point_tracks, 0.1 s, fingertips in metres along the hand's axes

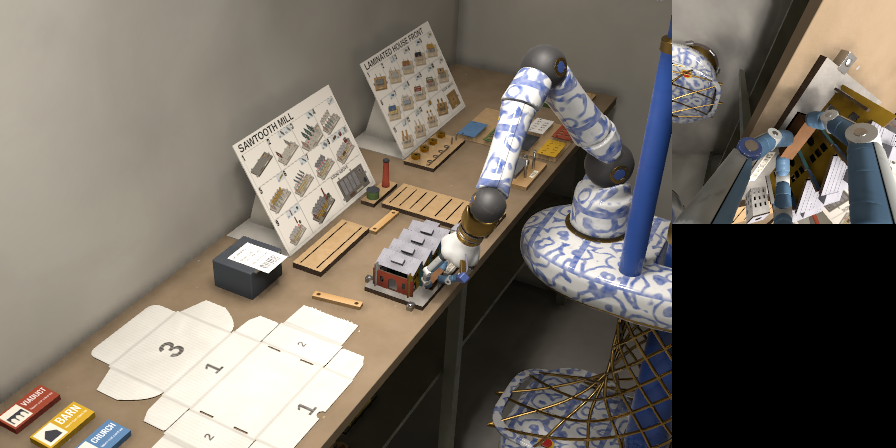R 241 124 1987, -29 65 70, -78 -58 22, 36, tips 0 4 143, 33 16 146, -33 17 146. Base. Camera 1180, -1 -85 -53
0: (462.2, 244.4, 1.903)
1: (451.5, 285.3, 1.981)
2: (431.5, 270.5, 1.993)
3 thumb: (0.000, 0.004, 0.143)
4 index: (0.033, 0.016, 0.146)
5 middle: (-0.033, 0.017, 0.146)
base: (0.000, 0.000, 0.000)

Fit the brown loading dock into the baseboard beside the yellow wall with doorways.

0: (462.5, 245.6, 1.905)
1: (449.1, 284.5, 1.985)
2: (434.6, 273.7, 1.993)
3 thumb: (0.000, 0.008, 0.140)
4 index: (0.014, 0.012, 0.141)
5 middle: (-0.014, 0.013, 0.141)
